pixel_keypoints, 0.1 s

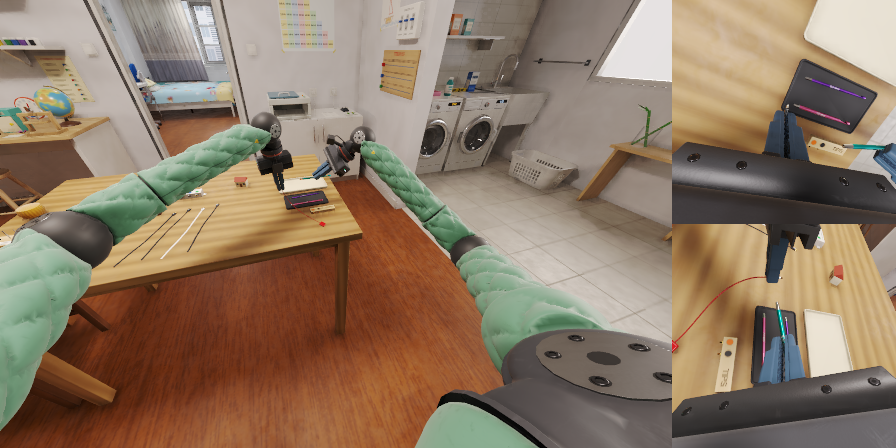R -72 -183 840, -78 49 39, -37 -87 34, 4. L -202 -137 813, 3 72 69, 89 -33 30, 3. Camera 487, 0 -79 -61

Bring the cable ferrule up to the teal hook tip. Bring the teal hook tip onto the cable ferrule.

R514397478486422484485416476 L441389481450434484447435492
